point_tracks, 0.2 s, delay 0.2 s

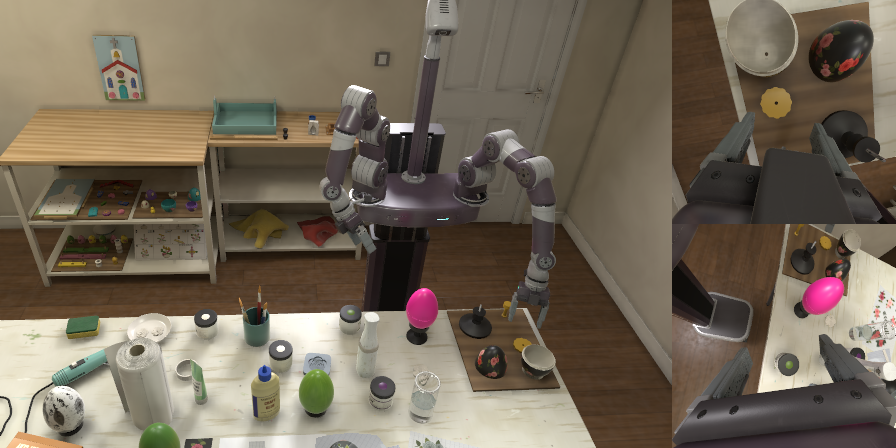R 90 66 1795, 48 78 40, 39 22 -90, 94. L 620 315 1808, -14 93 34, -96 -21 19, 80. Base. Camera 1407, 5 -80 -59
0: (345.5, 214.1, 1.748)
1: (355.5, 239.0, 1.847)
2: (370.5, 247.8, 1.744)
10: (533.7, 286.4, 1.768)
11: (508.6, 315.4, 1.817)
12: (539.9, 322.8, 1.799)
base: (0.000, 0.000, 0.000)

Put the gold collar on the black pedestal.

0: (345.4, 214.1, 1.748)
1: (355.4, 239.0, 1.847)
2: (370.5, 247.7, 1.745)
10: (535.9, 294.9, 1.774)
11: (511.7, 324.6, 1.820)
12: (543.0, 331.1, 1.803)
